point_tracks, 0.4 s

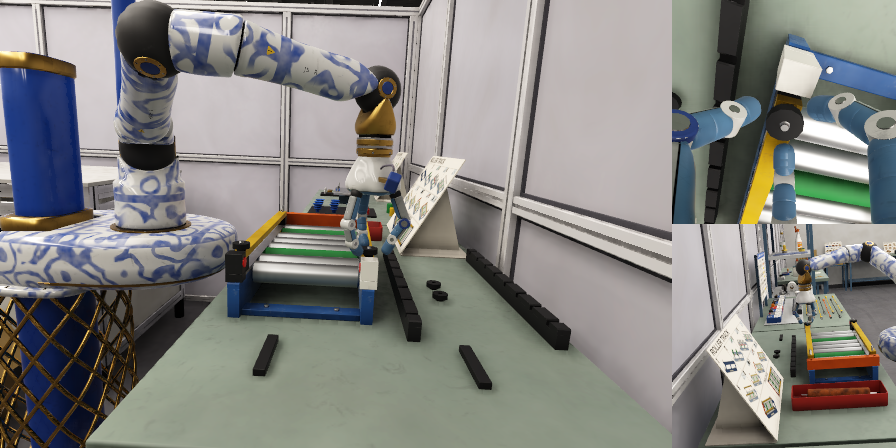R 57 36 685, -3 98 19, -96 -9 27, 40, tips 0 -28 146, 24 14 146, -24 14 146. Base. Camera 286, 4 -98 -19
0: (372.3, 173.0, 0.662)
1: (386.3, 245.6, 0.676)
2: (351.6, 242.1, 0.693)
3: (0.000, -0.028, 0.146)
4: (0.024, 0.014, 0.146)
5: (-0.024, 0.014, 0.146)
base: (0.000, 0.000, 0.000)

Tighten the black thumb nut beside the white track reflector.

0: (372.1, 174.0, 0.663)
1: (386.0, 246.5, 0.677)
2: (351.4, 242.9, 0.694)
4: (0.025, 0.014, 0.146)
